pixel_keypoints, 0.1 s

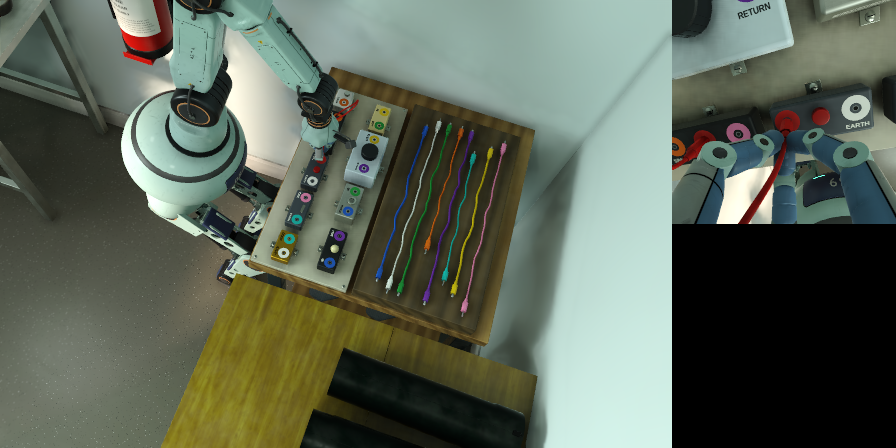R -39 -192 1562, 0 37 93, -90 42 -16, 0, tips 0 -9 147, 8 6 146, -4 3 145. Base. Camera 2196, 8 -42 -90

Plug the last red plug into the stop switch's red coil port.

R486350503490385502480391500t500499500i499498500m496502502 B500500500
